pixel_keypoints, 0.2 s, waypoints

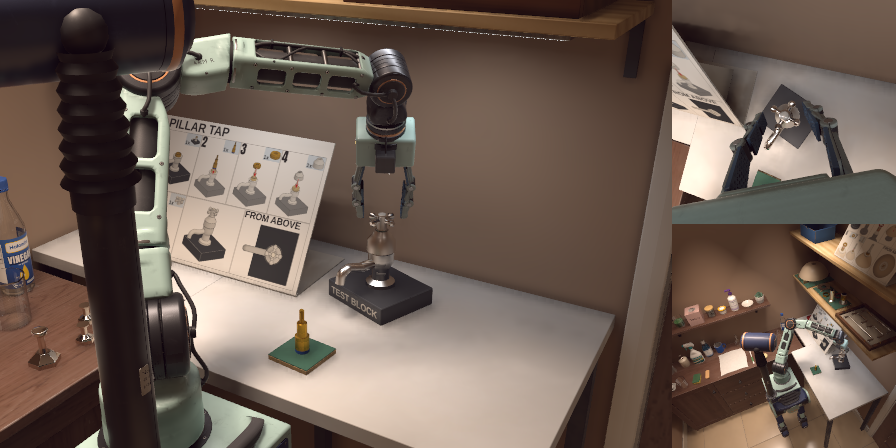R 83 -33 1339, 2 67 74, 100 1 -3, 65. Base. Camera 689, 0 -92 -39

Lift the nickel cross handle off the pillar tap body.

R547411505521483504569484505 B500500500
